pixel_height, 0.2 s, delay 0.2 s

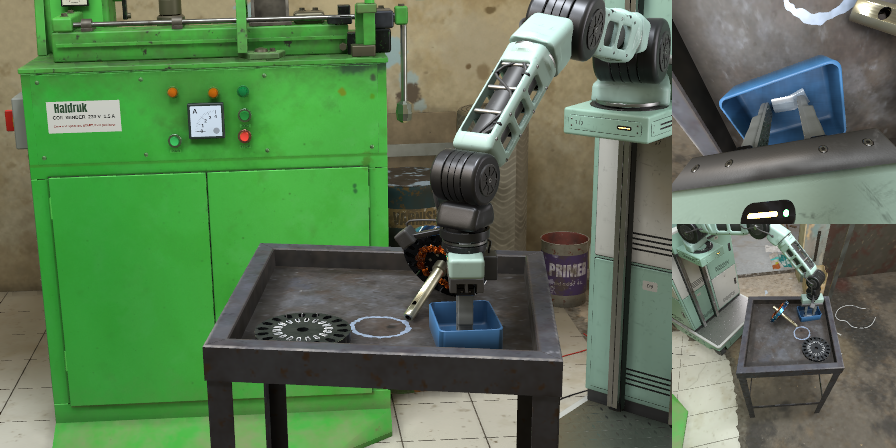R 169 589 1499, 0 100 0, 6 0 100, 35. Camera 610, -1 27 96, 100 2 0

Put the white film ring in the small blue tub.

R463314041
